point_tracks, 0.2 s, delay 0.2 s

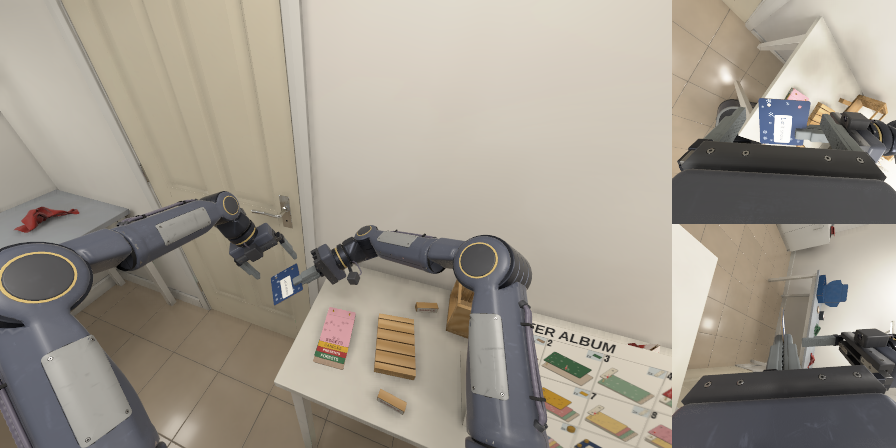R -102 157 712, -87 49 7, -41 -64 -65, 1. L -169 112 724, 41 65 64, 88 -48 -8, 108. Base. Camera 774, 0 -79 -61
0: (335.7, 259.2, 0.704)
1: (299.3, 282.4, 0.719)
2: (295.5, 278.6, 0.706)
10: (246.6, 236.5, 0.648)
11: (293.7, 252.6, 0.719)
12: (254.0, 274.2, 0.729)
base: (0.000, 0.000, 0.000)

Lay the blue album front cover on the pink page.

0: (335.5, 259.7, 0.705)
1: (298.8, 282.2, 0.719)
2: (295.1, 278.5, 0.707)
10: (246.8, 236.5, 0.648)
11: (294.0, 252.5, 0.719)
12: (254.2, 274.1, 0.729)
